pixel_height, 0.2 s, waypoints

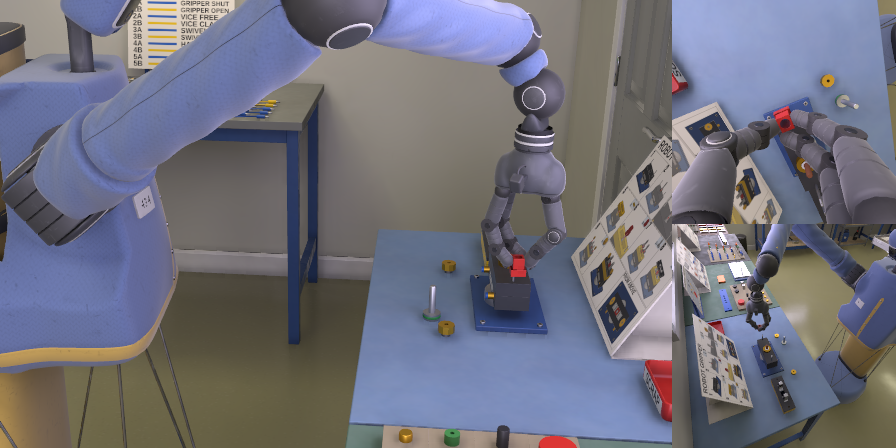R 305 534 1332, -2 100 1, -85 -2 52, 5, tips 0 -16 176, 15 17 178, -15 6 176. Base. Camera 680, 0 34 94, 100 -1 0

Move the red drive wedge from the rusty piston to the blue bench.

R520286101499497497495t500504499i500493498m500500500 B500500500
